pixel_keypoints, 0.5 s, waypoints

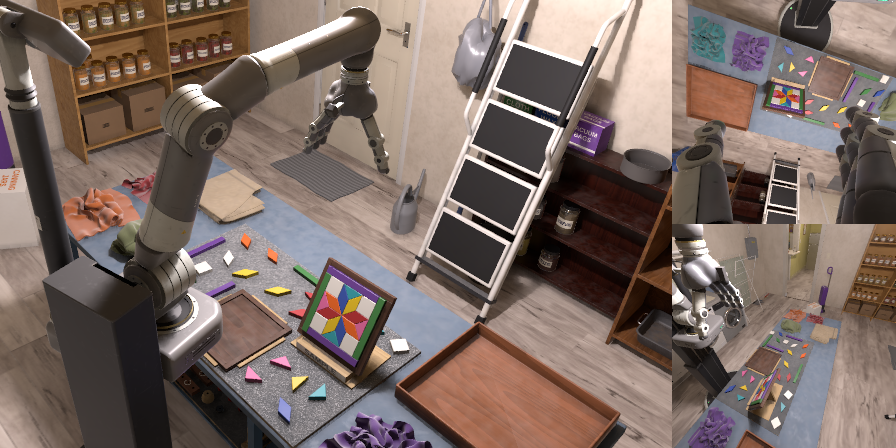R 28 -164 1470, -6 82 57, -85 -34 41, 152, tips 0 -92 176, 30 90 178, 0 90 178, -30 90 178. Base. Camera 1435, 6 -82 -57

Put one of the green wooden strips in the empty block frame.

R515319500 B500500542
